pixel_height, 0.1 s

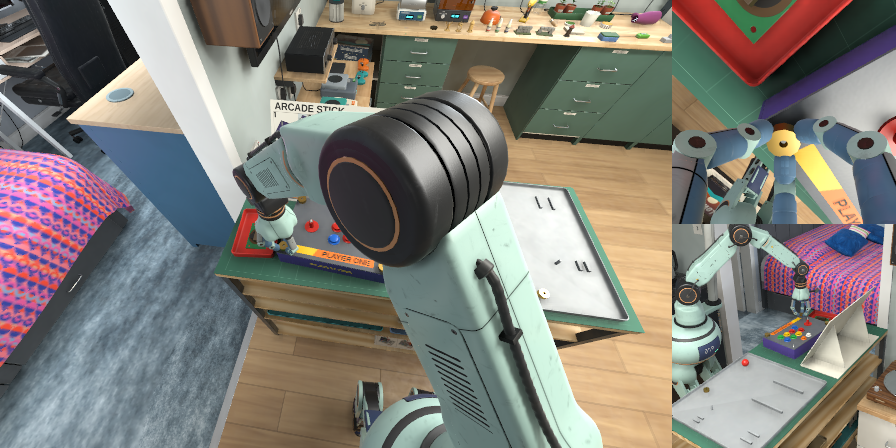R -138 597 338, 0 100 0, 96 0 27, 20, tips 0 -18 146, 15 9 146, -15 9 146. Base. Camera 673, 0 83 56, 100 0 0

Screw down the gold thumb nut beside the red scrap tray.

R282244077500531500502t500498499i502502500m498502500
